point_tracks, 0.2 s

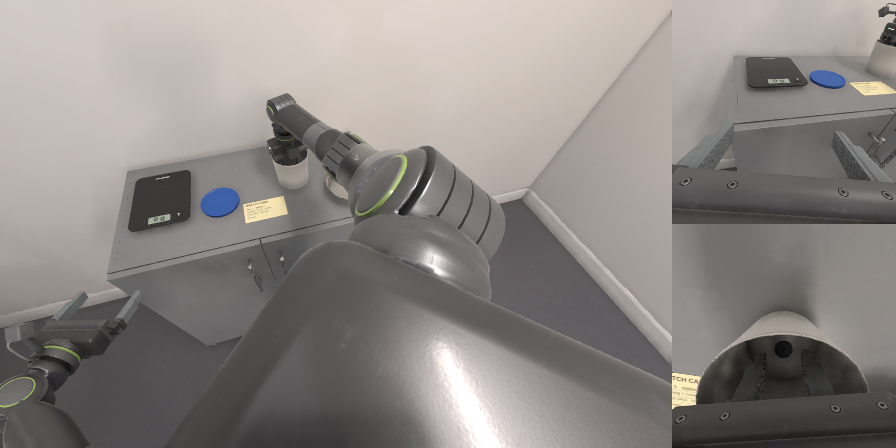R -141 -178 905, 0 59 81, 85 -42 31, 37. L -492 160 607, -2 -56 83, 100 -2 2, 110. Camera 1474, 0 -59 -81
0: (286.1, 136.7, 0.808)
1: (283.2, 171.1, 0.896)
2: (299.2, 164.7, 0.914)
10: (64.8, 348.6, 0.508)
11: (138.2, 296.4, 0.608)
12: (77.3, 297.6, 0.606)

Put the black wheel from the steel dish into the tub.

0: (284.1, 126.5, 0.780)
1: (281.3, 163.0, 0.868)
2: (297.9, 156.5, 0.886)
10: (64.9, 348.6, 0.508)
11: (138.3, 296.4, 0.608)
12: (77.3, 297.6, 0.606)
